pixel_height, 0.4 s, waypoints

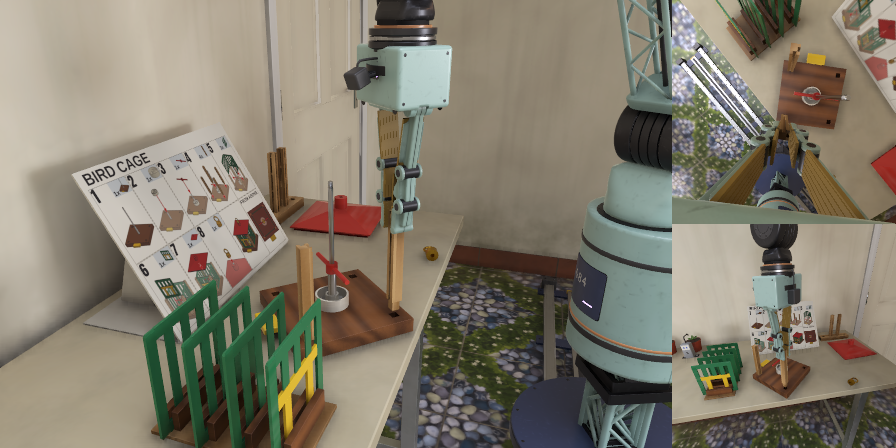R 87 276 734, 0 100 0, -41 0 91, 17. Base. Camera 475, 0 37 93, 100 1 0

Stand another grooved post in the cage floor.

R396214198500500500483 B500500500
